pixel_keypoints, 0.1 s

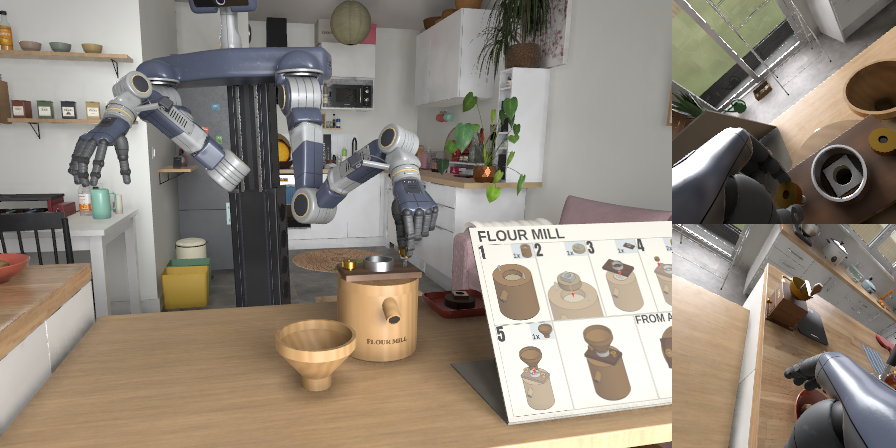R -483 -95 986, -2 99 12, -18 11 -98, 96, tips 15 -12 123, 21 106 124, 4 106 125, -13 107 122, -28 104 102. L 138 49 914, -1 99 17, -19 -17 97, 12, tips 15 -28 124, 15 -63 125, 7 -45 62, -10 -43 56, -22 -42 51. Base. Camera 401, 0 -99 -17

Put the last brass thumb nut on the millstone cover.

R272347500291432500256433500 L571449501567537495570541507t501486496i502514495m500500500r500500500l501501500 B500500500
